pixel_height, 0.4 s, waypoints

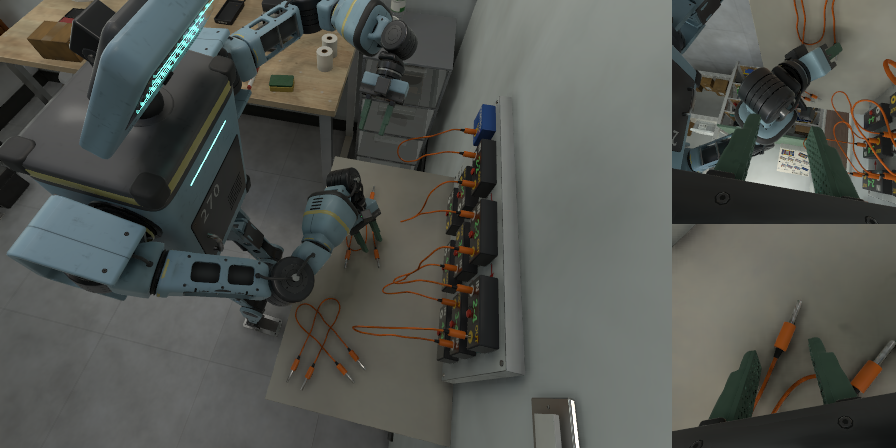R 107 856 400, 40 78 -48, -77 0 -64, 44. L 95 608 608, -28 66 -70, 92 0 -38, 43. Base. Camera 896, 0 88 47, 100 0 0

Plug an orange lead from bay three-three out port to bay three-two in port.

R375250015500499500500 B500500500
